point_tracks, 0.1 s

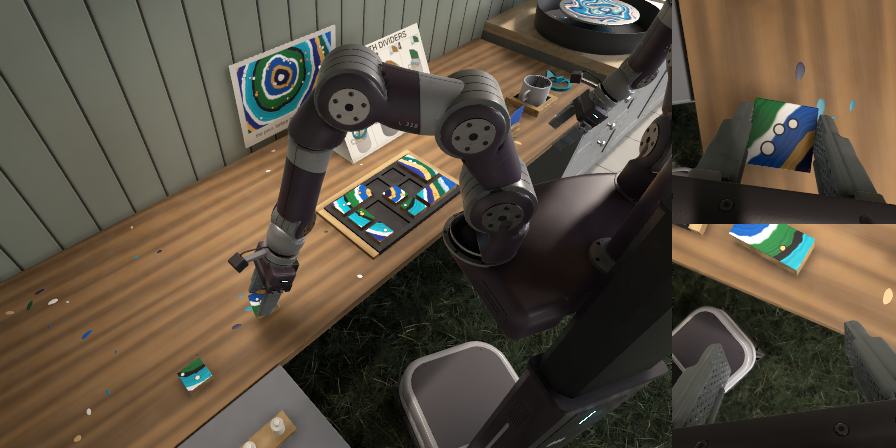R 606 -248 1160, -48 50 72, 25 -71 66, 94. L -156 154 876, -36 75 56, -42 -67 62, 50. Base. Camera 844, -1 -67 -74
0: (596.5, 101.4, 1.074)
1: (558.1, 144.7, 1.123)
2: (554.2, 121.1, 1.198)
10: (276.2, 257.0, 0.809)
11: (254.5, 284.9, 0.898)
12: (264.9, 311.0, 0.854)
base: (0.000, 0.000, 0.000)

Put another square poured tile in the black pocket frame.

0: (596.6, 101.5, 1.074)
1: (558.2, 144.7, 1.123)
2: (554.3, 121.1, 1.198)
10: (283.3, 249.1, 0.815)
11: (265.2, 275.7, 0.909)
12: (269.9, 298.7, 0.870)
